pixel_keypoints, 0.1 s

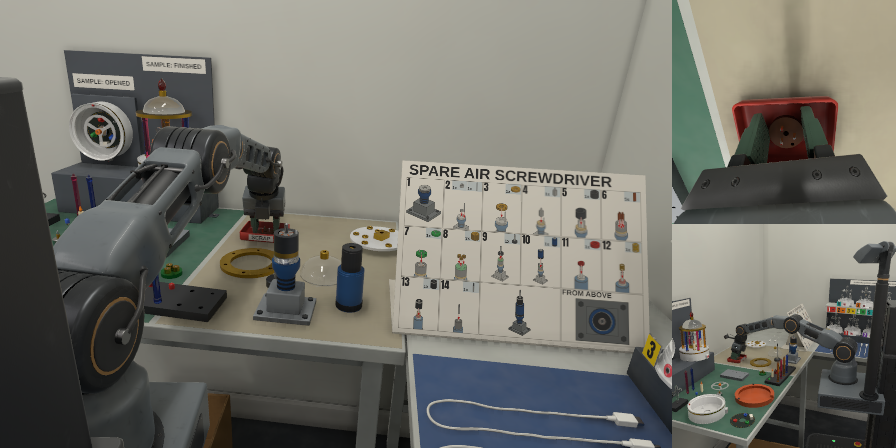R -176 4 1145, -5 78 63, 100 4 3, 41. Base. Camera 447, 5 -93 -36

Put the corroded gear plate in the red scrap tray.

R427443501415501500445503501 B500500500
